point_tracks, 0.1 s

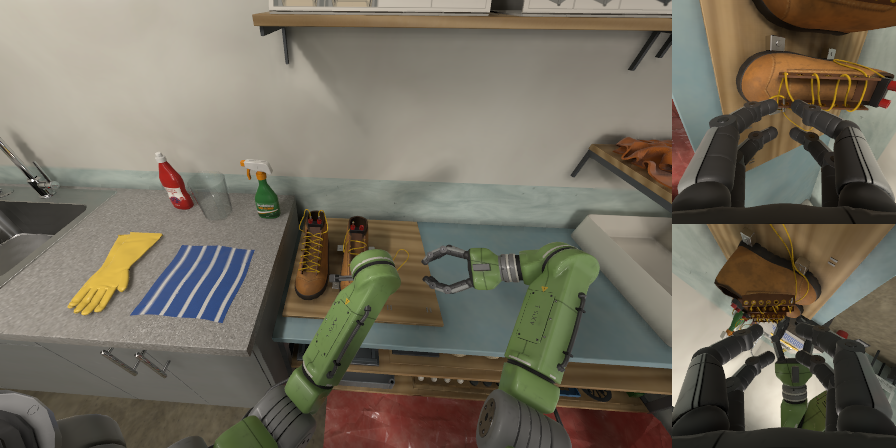R 236 116 634, -80 14 59, -1 97 -24, 35, tips 18 -31 147, 18 21 147, -18 22 147, -18 -20 147. L 82 153 701, 5 24 97, 1 -97 24, 14, tips 19 15 146, 18 -15 147, -18 -15 147, -18 15 146. Base. Camera 727, 0 -74 -67
0: (484.5, 267.7, 0.563)
1: (428.7, 258.3, 0.640)
2: (430.5, 280.7, 0.627)
3: (0.018, -0.031, 0.147)
4: (0.018, 0.021, 0.147)
5: (-0.018, 0.022, 0.147)
6: (-0.018, -0.020, 0.147)
10: (368.0, 276.8, 0.584)
11: (364.5, 272.2, 0.705)
12: (364.8, 284.8, 0.697)
13: (0.019, 0.015, 0.146)
14: (0.018, -0.015, 0.147)
15: (-0.018, -0.015, 0.147)
16: (-0.018, 0.015, 0.146)
base: (0.000, 0.000, 0.000)

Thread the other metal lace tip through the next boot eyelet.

0: (484.5, 267.7, 0.562)
1: (428.8, 261.3, 0.638)
2: (430.2, 277.8, 0.628)
3: (0.018, -0.018, 0.147)
4: (0.018, 0.016, 0.147)
5: (-0.018, 0.017, 0.147)
6: (-0.018, -0.015, 0.147)
10: (386.0, 277.3, 0.597)
11: (373.9, 272.6, 0.717)
12: (374.2, 284.9, 0.709)
13: (0.019, 0.014, 0.147)
15: (-0.018, -0.015, 0.146)
16: (-0.018, 0.014, 0.147)
